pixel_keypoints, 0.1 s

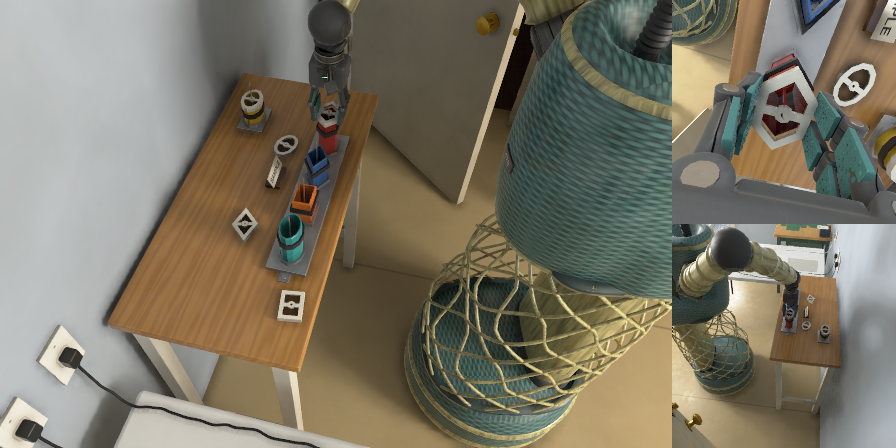R -17 -267 1247, -2 59 80, -97 -19 13, 49. Base. Camera 1811, 1 -60 -80

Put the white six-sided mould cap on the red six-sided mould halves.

R492269503505336503480328502 B500500500
